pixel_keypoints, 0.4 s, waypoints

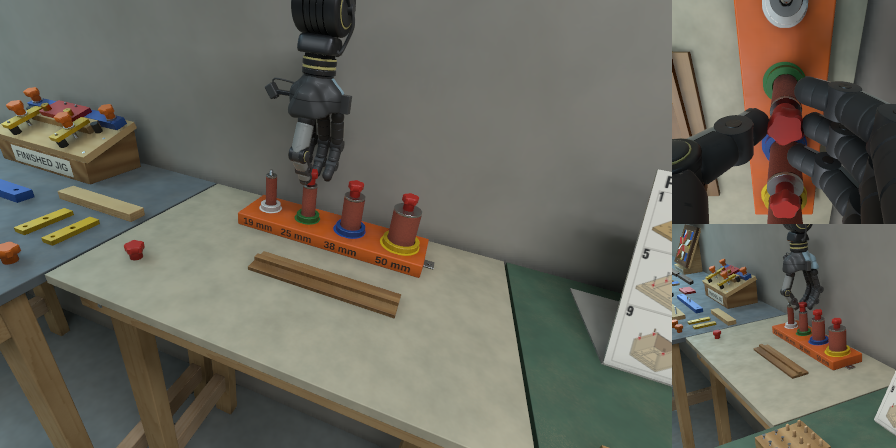R -50 -109 674, -11 86 49, 38 -42 82, 24, tips 0 -24 176, 30 16 177, 0 24 179, -30 15 176. Camera 384, 12 -86 -49

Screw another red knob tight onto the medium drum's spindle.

R478323500466415521481415481t500510496i500500500m500489497r500500500
